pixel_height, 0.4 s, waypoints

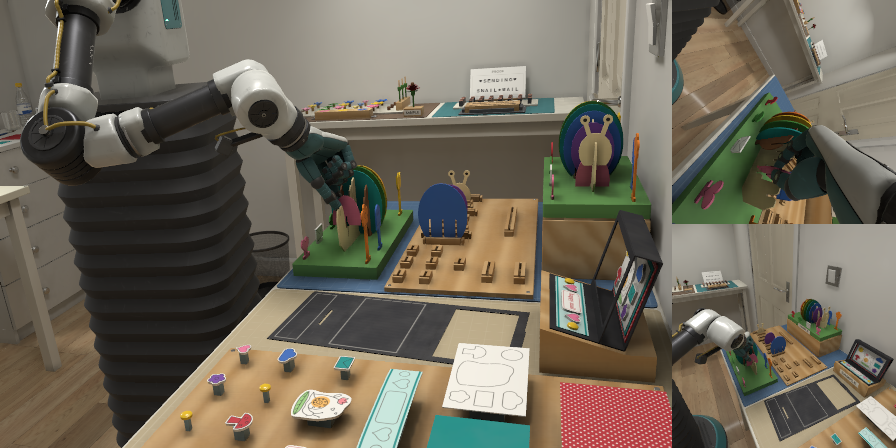R -19 290 993, 41 90 -14, 34 -1 94, 0, tips 20 40 124, 21 53 124, 6 40 64, -10 38 59, -21 37 54. Base. Camera 383, -3 31 95, 100 9 0

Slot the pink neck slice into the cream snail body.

R339204086502504501500t500509497i499492496m500499501r500501500l500500501 B500500500
